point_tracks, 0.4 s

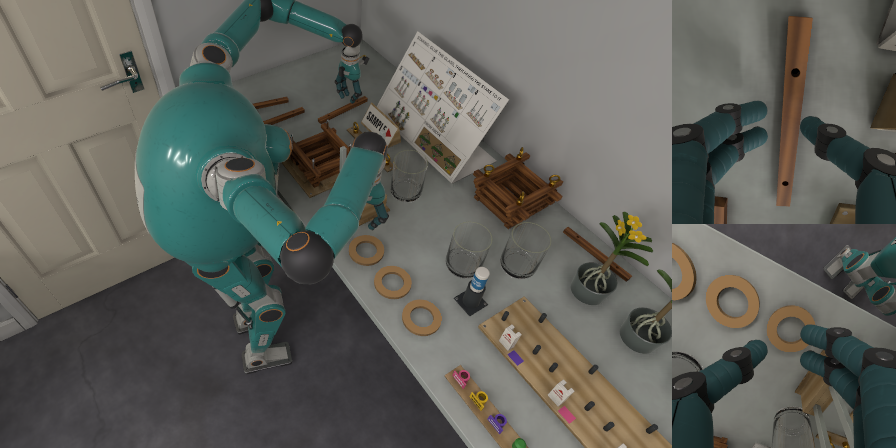R 68 -7 1257, -1 64 77, -88 -37 30, 25, tips 0 -22 146, 12 21 147, -12 20 146. L 45 -450 1819, -2 62 78, 62 62 -48, 25, tips 0 22 145, 12 -21 146, -12 -21 146. Base. Camera 1178, 1 -63 -78
0: (365.6, 186.0, 1.164)
1: (371.2, 223.6, 1.250)
2: (354.4, 216.7, 1.263)
3: (0.000, -0.022, 0.146)
4: (0.012, 0.021, 0.147)
5: (-0.012, 0.020, 0.146)
10: (348.9, 66.1, 1.725)
11: (351.7, 98.6, 1.808)
12: (343.6, 92.2, 1.830)
13: (0.000, 0.022, 0.145)
14: (0.012, -0.021, 0.146)
15: (-0.012, -0.021, 0.146)
base: (0.000, 0.000, 0.000)

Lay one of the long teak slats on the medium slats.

0: (365.6, 186.0, 1.164)
1: (371.1, 223.6, 1.250)
2: (354.5, 216.7, 1.263)
3: (0.000, -0.021, 0.146)
5: (-0.012, 0.021, 0.146)
10: (346.1, 74.8, 1.734)
11: (348.9, 106.8, 1.817)
12: (341.0, 100.3, 1.839)
13: (0.000, 0.021, 0.145)
15: (-0.012, -0.020, 0.146)
